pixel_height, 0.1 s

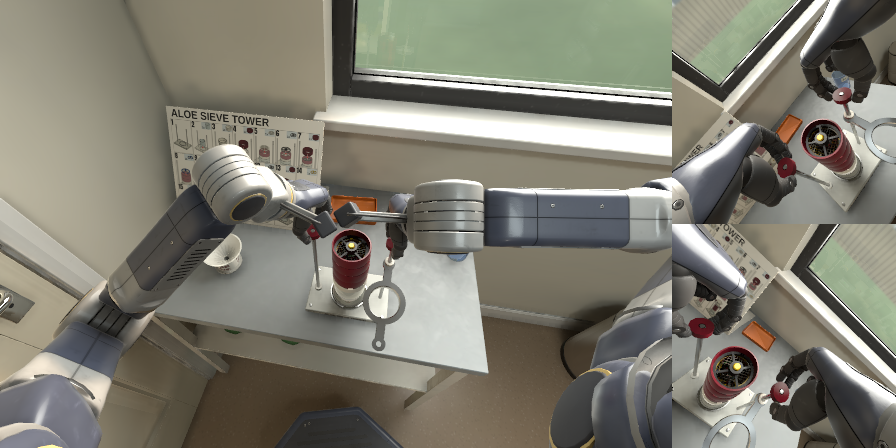R 106 438 304, 0 100 0, 8 0 100, 28, tips 15 25 125, 24 68 126, 6 66 125, -10 40 66, -22 39 60. L -43 439 330, 1 100 0, -50 0 -87, 21, tips 15 -29 124, 23 -65 125, 7 -65 125, -10 -43 56, -22 -42 51. Base. Head -5 52. Camera 682, 0 78 62, 100 0 0

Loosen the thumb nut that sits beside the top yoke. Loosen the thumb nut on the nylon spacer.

R395241245500480500475t502526492i498486496m500489496r500501498l501500498 L311230243500500500485t503468487i498514495m500513495r501500500l501500501 B500500500
